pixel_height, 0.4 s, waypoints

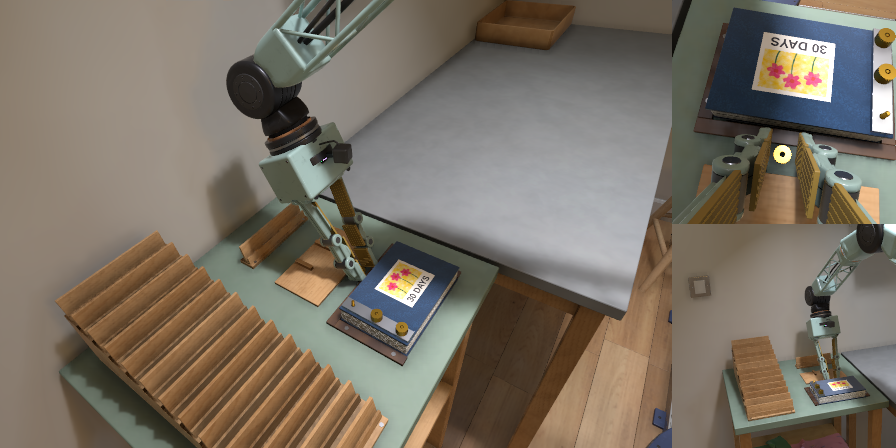R 3 543 515, 37 89 -26, -57 0 -82, 27. Base. Camera 574, -5 66 75, 100 7 0

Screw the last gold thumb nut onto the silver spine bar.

R358262030500501500473 B500500500
